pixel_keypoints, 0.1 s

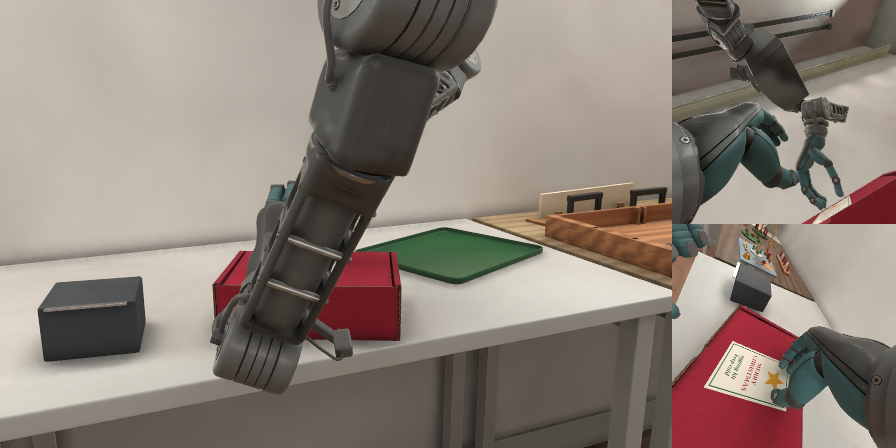R -33 39 936, 1 97 22, -97 -4 22, 34, tips 15 22 124, 21 72 125, 4 72 126, -13 72 121. L -41 7 772, 7 -6 100, -6 100 7, 50, tips 15 -14 124, 21 -79 126, 4 -79 125, -13 -80 122. Base. Camera 1145, -1 -97 -22

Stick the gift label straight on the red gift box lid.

R477428503497544502461541503t500500501i500500500m500500500r500500500 L454519499466549500469463499t500500500i500500500m500501500r500500500 B500500500
